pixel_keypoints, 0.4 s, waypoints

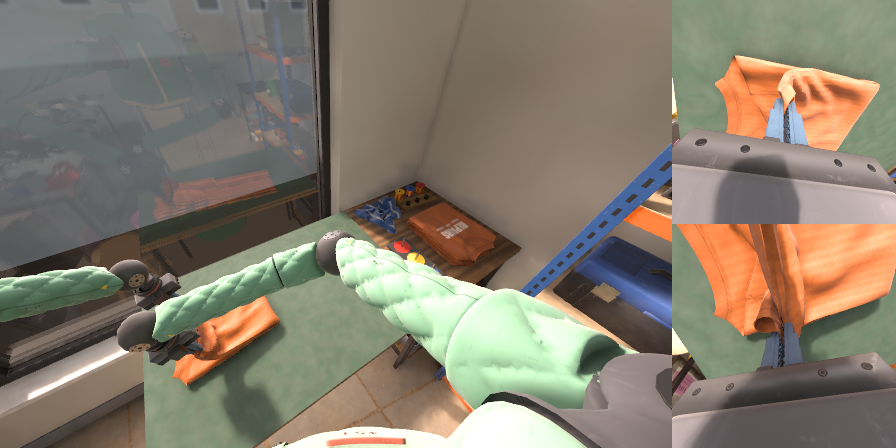R -424 380 716, 16 62 77, 76 -58 30, 4. L -551 274 826, 16 62 77, 76 -58 30, 4. Base. Head -12 43. Camera 879, 1 -73 -69

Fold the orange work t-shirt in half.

R333688532358701531362696527 L317610528345625524342629528 E500500
